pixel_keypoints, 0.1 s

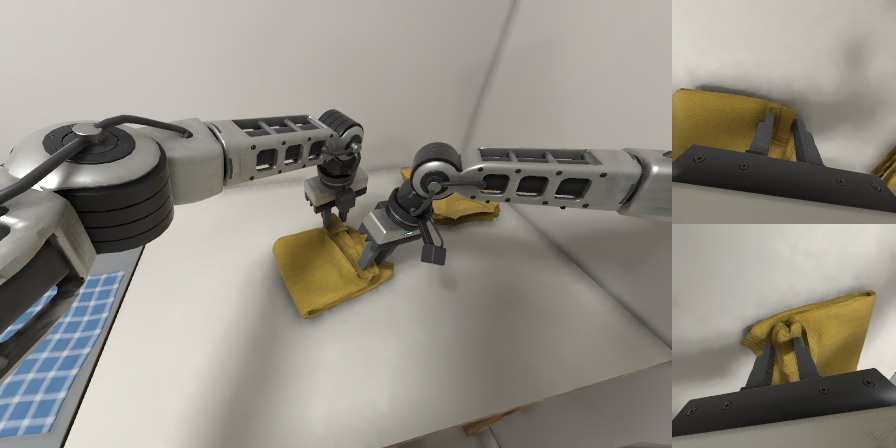R 68 68 495, -31 67 68, -83 16 -54, 28. L -2 -11 572, -3 60 80, 87 -38 32, 28. Base. Head -12 43. Camera 1229, 0 -73 -68

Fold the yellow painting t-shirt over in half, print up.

R566487500544548500525557501 L500430500507485500488498501 B500500500
